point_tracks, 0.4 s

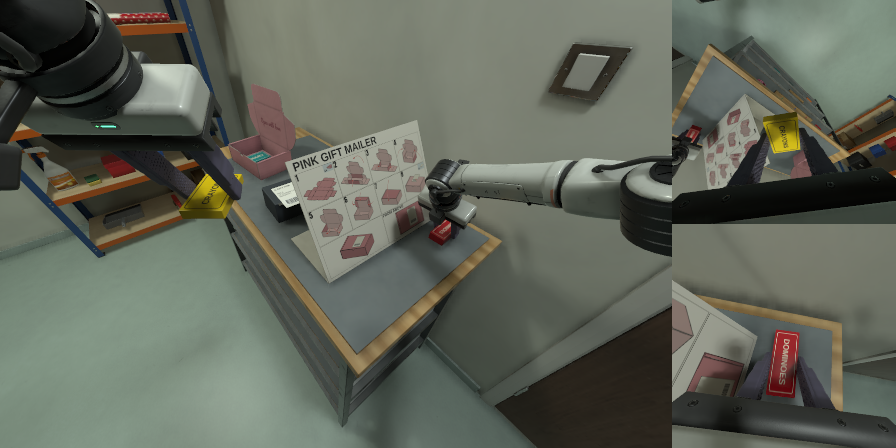R 323 15 716, 38 42 82, 65 51 -56, 45. L -171 -48 332, -1 31 95, -100 -1 -1, 54. Base. Head 0 42. Camera 520, 0 -74 -67
0: (444.6, 208.8, 0.618)
1: (435.4, 222.4, 0.734)
2: (455.4, 233.8, 0.698)
10: (144.6, 127.1, 0.218)
11: (182.0, 187.5, 0.332)
12: (236.7, 187.9, 0.332)
base: (0.000, 0.000, 0.000)
head: (-0.001, 0.734)

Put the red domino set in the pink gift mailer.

0: (459.0, 180.5, 0.555)
1: (443.6, 200.1, 0.673)
2: (465.0, 208.6, 0.645)
10: (144.5, 127.0, 0.218)
11: (184.5, 187.4, 0.331)
12: (234.2, 187.8, 0.332)
